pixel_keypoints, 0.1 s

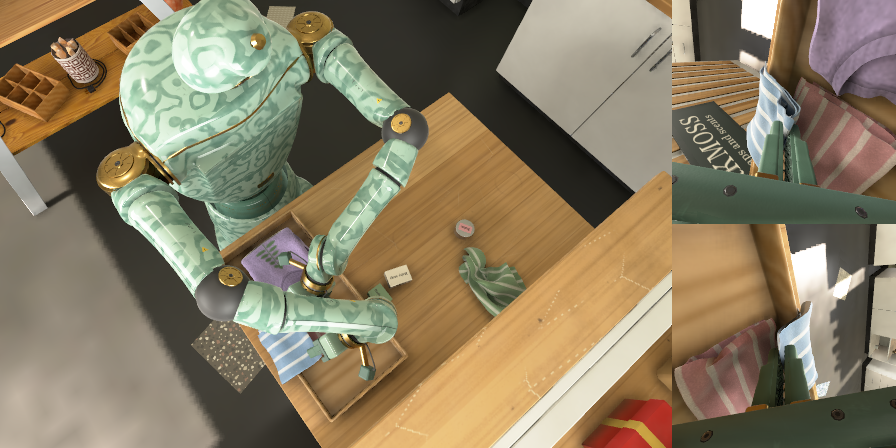R -47 284 886, -61 49 62, -61 21 -76, 4. L -94 220 911, -38 76 53, 61 -22 76, 4. Base. Camera 1011, -1 -34 -94

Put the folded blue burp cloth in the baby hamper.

R513659504482682501478688507 L479586502463635500458640506 B500500500
